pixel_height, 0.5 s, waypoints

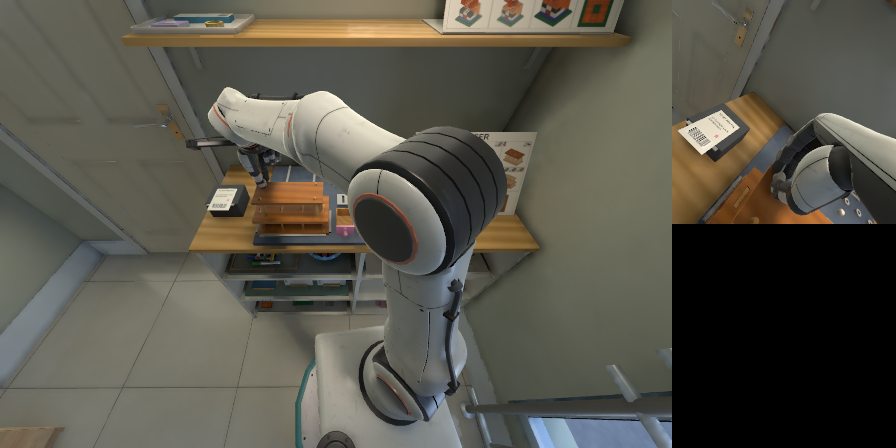R -239 463 572, 1 100 0, -19 0 98, 9, tips 22 51 176, 34 80 178, 9 83 178, -14 61 79, -31 59 72. Base. Camera 655, 0 77 64, 100 0 0

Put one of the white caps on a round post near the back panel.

R261179193500500500508t500495500i500504500m500504500r500500500l501500500 B500500500
